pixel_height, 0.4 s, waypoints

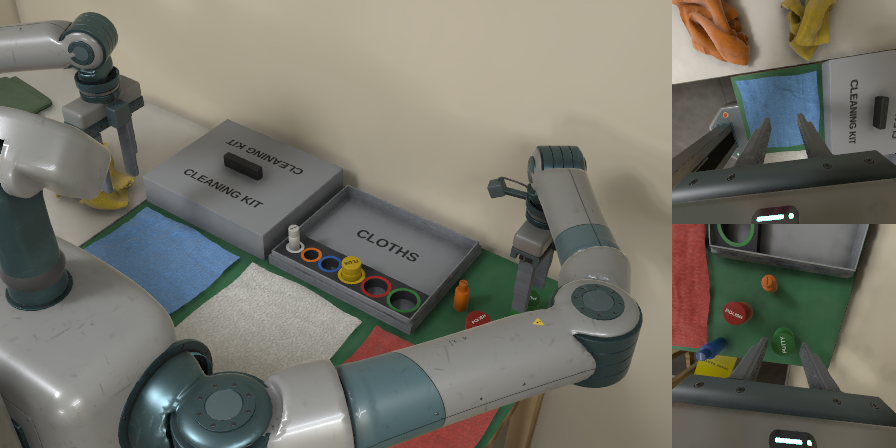R 328 983 982, 0 100 0, 58 0 81, 60. L -375 860 1141, 0 100 0, 58 0 81, 49. Base. Camera 1048, 0 65 76, 100 0 0

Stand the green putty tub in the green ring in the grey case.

R526301042500500499500 L118175188500500500500 B500500500
